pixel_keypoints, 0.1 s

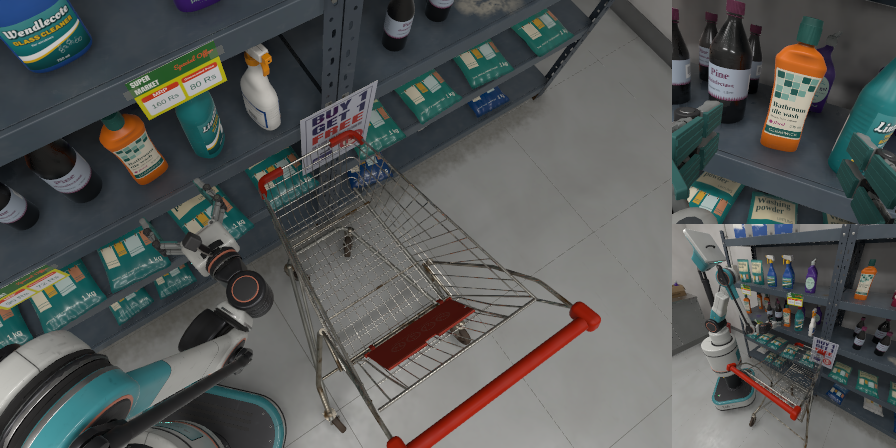R -320 -36 922, -67 -64 37, 74 -62 25, 113. Camera 1844, 4 -33 -94

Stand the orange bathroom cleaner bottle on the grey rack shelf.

done
